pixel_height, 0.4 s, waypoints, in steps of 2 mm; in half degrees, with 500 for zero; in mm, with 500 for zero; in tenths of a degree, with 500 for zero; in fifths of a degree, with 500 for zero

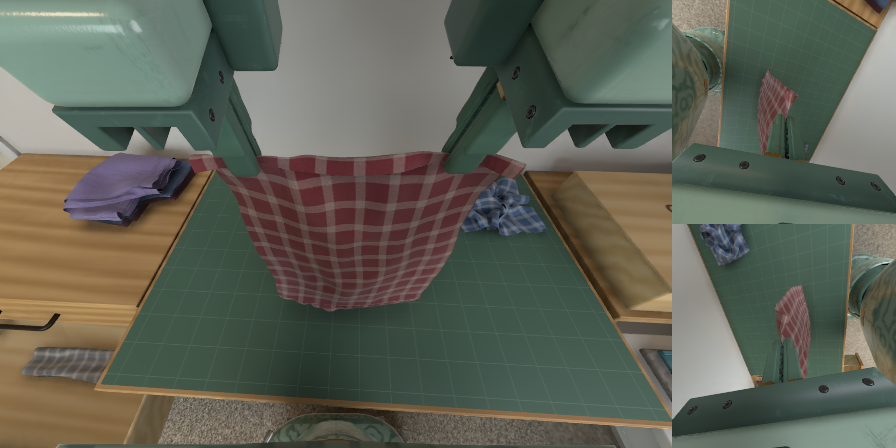R 95 114 158, -1 96 28, 0 28 -96, 2. L -70 116 158, 0 96 27, 0 -27 96, 2. Base. Head 0 52. Camera 1281, 0 78 62, 100 0 0

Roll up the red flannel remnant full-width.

R461151584 L242154582500500500498 B487500498 E500500
